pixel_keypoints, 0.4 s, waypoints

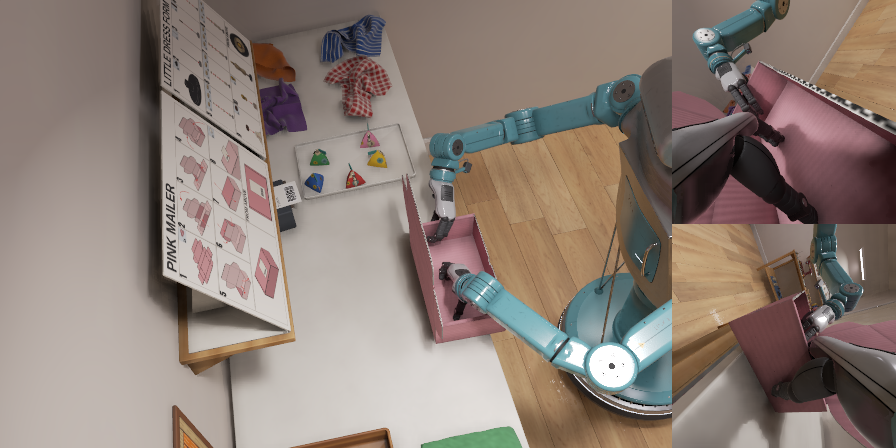R 245 21 1688, -33 72 61, 18 69 -71, 8, tips 15 44 125, 21 66 124, 4 67 125. L 280 172 1596, -15 59 80, 12 81 -57, 96, tips 14 13 123, 19 -100 126, 4 -102 125. Base. Camera 2213, -12 -58 -80

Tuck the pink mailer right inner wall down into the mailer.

R615462497593508497595516500t502517494i500496499m500498499 L631561495621630496611573493t501490503i502504500m500503500 B501500500
